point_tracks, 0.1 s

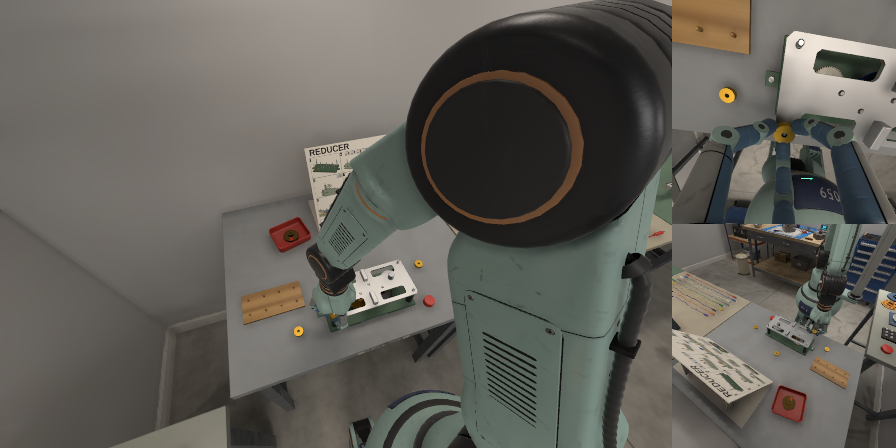R -5 221 638, 0 66 75, 100 5 -4, 19, tips 0 -18 146, 15 9 146, -16 8 147. Base. Camera 715, 0 -65 -76
0: (333.1, 289.3, 0.548)
1: (325.3, 311.4, 0.639)
2: (341.1, 312.4, 0.638)
3: (0.000, -0.018, 0.146)
4: (0.015, 0.009, 0.146)
5: (-0.016, 0.008, 0.147)
base: (0.000, 0.000, 0.000)

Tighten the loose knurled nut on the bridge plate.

0: (333.3, 289.5, 0.548)
1: (328.6, 309.5, 0.643)
2: (337.9, 314.5, 0.634)
3: (0.000, -0.019, 0.146)
4: (0.016, 0.009, 0.146)
5: (-0.017, 0.009, 0.147)
